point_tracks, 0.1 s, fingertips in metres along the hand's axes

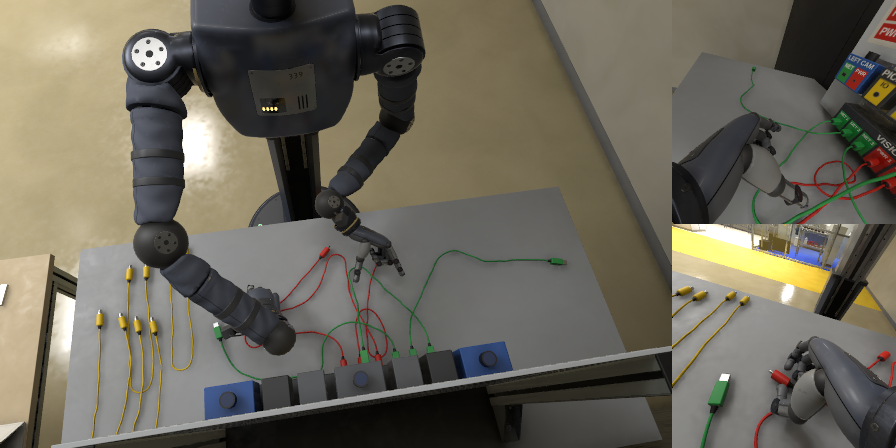R -227 223 1100, -42 40 81, -9 -91 40, 13, tips 17 27 106, 17 67 108, 6 43 74, -10 40 66, -22 40 59. L 111 130 1093, 12 98 17, -99 13 -5, 72, tips 15 12 123, 15 -106 124, 6 -44 74, -10 -40 66, -22 -39 60. Base. Camera 1108, 1 -41 -91
0: (260.2, 297.3, 1.003)
1: (247.1, 315.8, 1.094)
2: (247.0, 303.2, 1.107)
3 thumb: (0.017, 0.027, 0.106)
4 index: (0.017, 0.067, 0.108)
5 middle: (0.006, 0.043, 0.074)
6 ring: (-0.010, 0.040, 0.066)
7 little: (-0.022, 0.040, 0.059)
10: (373.5, 228.2, 1.072)
11: (360.4, 276.3, 1.090)
12: (395.9, 271.6, 1.095)
13 thumb: (0.015, 0.012, 0.123)
14 index: (0.015, -0.106, 0.124)
15 middle: (0.006, -0.044, 0.074)
16 ring: (-0.010, -0.040, 0.066)
17 little: (-0.022, -0.039, 0.060)
base: (0.000, 0.000, 0.000)

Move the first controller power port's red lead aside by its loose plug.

0: (260.5, 298.4, 1.014)
1: (247.6, 316.6, 1.105)
2: (247.5, 304.1, 1.118)
4 index: (0.017, 0.066, 0.108)
5 middle: (0.006, 0.043, 0.075)
6 ring: (-0.010, 0.040, 0.067)
7 little: (-0.021, 0.040, 0.059)
10: (373.7, 228.3, 1.072)
11: (360.6, 276.4, 1.090)
12: (396.0, 271.7, 1.095)
17 little: (-0.021, -0.039, 0.060)
